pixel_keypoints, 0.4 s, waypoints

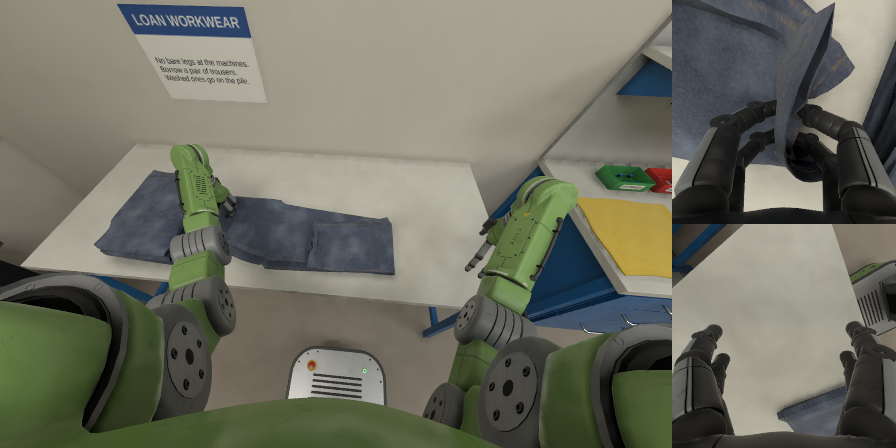R 445 86 681, 0 57 82, -58 67 -46, 126, tips 19 -74 146, 18 74 146, -18 75 146, -18 -74 146. L -413 -44 847, 1 56 83, -100 -7 6, 6, tips 19 14 145, 18 -8 143, -18 -10 144, -18 11 144. Base. Camera 730, 0 -57 -82

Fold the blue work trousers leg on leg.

R669509500650516500637568500t500501500i500500500m500500500r500500500 L376438460390473464394473464t500479490i500526485m500530483r500470484 B500500500
